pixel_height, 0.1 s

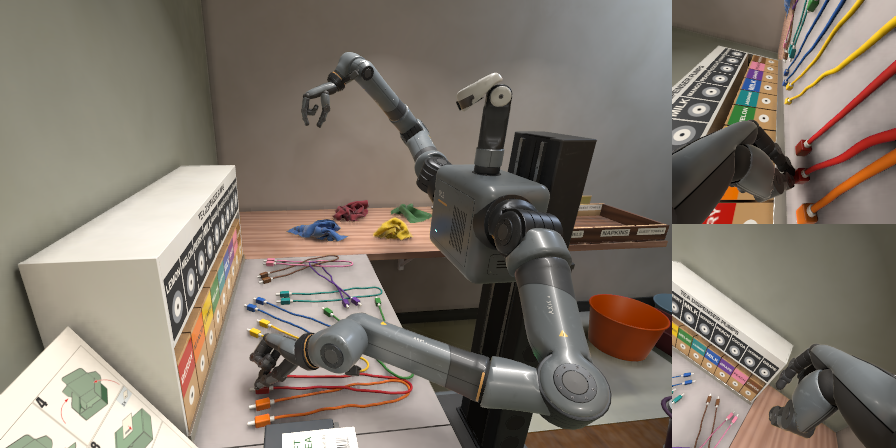R -75 66 1202, -13 99 -9, -98 -14 -14, 12, tips 17 26 124, 25 66 125, 6 44 75, -13 40 67. L -151 537 575, -65 74 -18, 46 20 -86, 0, tips 16 -39 124, 24 -48 124, 6 -44 66, -13 -41 59. Base. Camera 567, 0 33 94, 100 -1 0

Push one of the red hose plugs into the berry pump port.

R311121501500500500500t500500500i501501499m500499500r500500500 L259378032500500499500t501503499i501495500m500500504r500501503
